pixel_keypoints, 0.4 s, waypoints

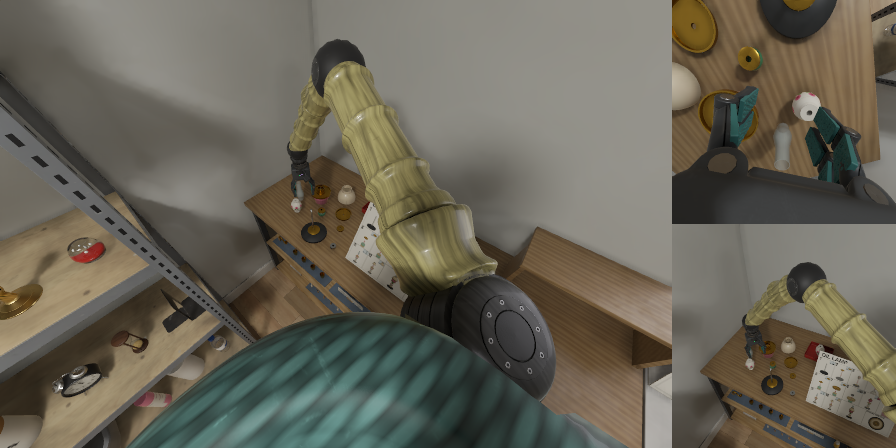R -159 -164 1107, 0 65 76, -99 12 -10, 74. Base. Head -39 50. Camera 877, 0 -65 -76

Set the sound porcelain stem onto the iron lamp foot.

R456427525468455523450458523 B500500500 E500500
